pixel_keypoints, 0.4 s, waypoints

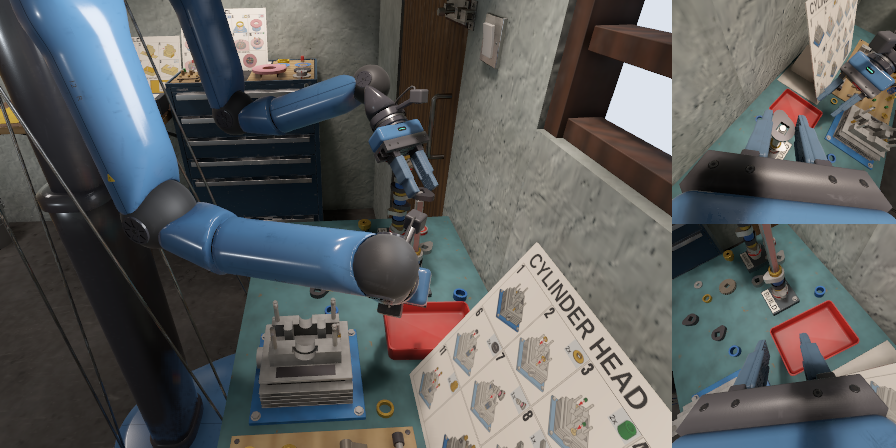R 105 111 680, 22 28 94, 95 15 -26, 44. L 154 -68 754, 39 90 -22, -87 28 -40, 32. Base. Camera 589, -2 -84 -54

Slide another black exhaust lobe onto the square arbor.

R556583500544594500582605500 L554410549576494559583489541 B500500500
